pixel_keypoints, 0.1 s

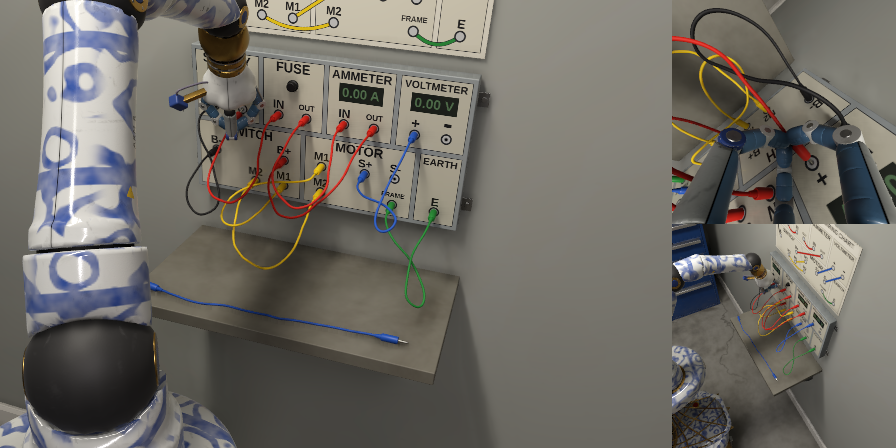R -178 -163 1109, -6 56 83, -8 -83 55, 0, tips 0 -1 133, 9 6 133, -10 6 132. Base. Camera 1456, 5 -88 -47

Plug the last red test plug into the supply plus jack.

R390281491398360496399346495t500504498i496497497m504497498 B500500500
